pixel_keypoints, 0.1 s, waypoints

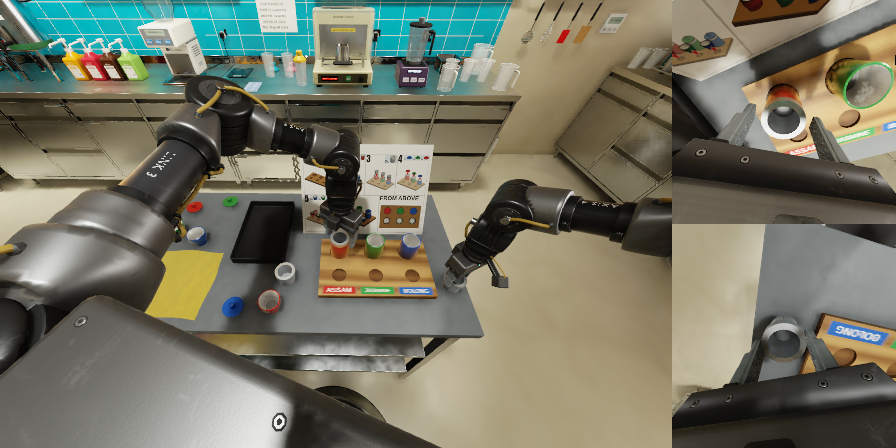R 341 152 665, 0 66 75, -90 32 -28, 56. L 13 40 710, 0 67 74, 82 43 -38, 76. Base. Head 20 49. Camera 654, 0 -66 -75

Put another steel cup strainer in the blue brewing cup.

R643532460631564465613577467 L503466467 B500500500 E498500
